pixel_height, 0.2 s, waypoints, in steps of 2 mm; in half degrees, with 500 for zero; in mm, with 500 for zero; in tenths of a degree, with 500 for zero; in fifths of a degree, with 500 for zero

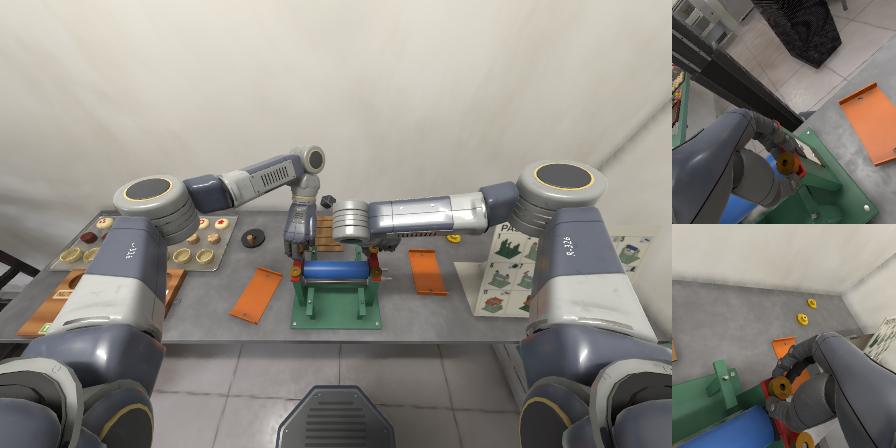R 103 502 354, 0 100 1, 76 0 65, 22, tips 18 28 124, 25 65 126, 6 66 126, -10 43 56, -22 42 51. L -102 502 358, 0 100 0, 16 0 99, 23, tips 14 -29 124, 25 -67 125, 5 -67 126, -10 -43 55, -22 -42 51. Base. Head 0 48. Camera 1522, 0 75 67, 100 0 0

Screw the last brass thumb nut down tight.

R373249510499492499508t499493500i499506500m500506500r500499502l501499501 L298247510500492500508t500507500i499494500m500494500r500501502l500501502 B500500500
